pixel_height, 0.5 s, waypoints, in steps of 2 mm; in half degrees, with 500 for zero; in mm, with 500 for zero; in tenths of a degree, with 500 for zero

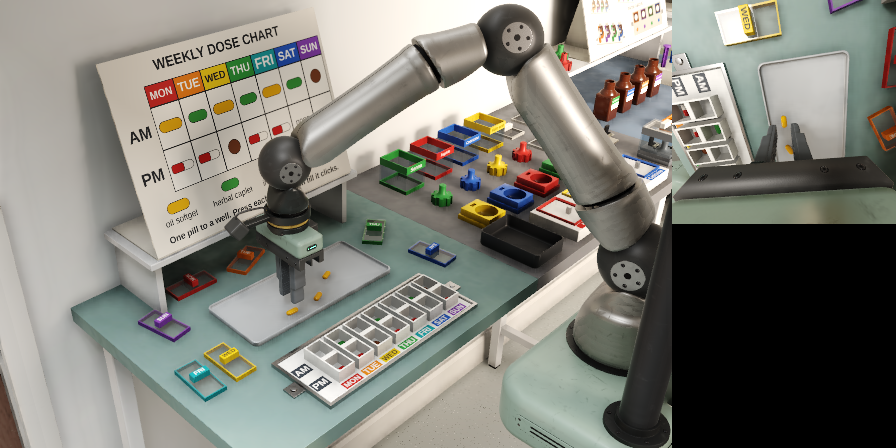R -76 717 1009, 1 100 0, -64 1 77, 19. Base. Camera 1616, 0 51 86, 100 1 0

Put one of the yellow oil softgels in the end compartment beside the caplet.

R291305435500498500500
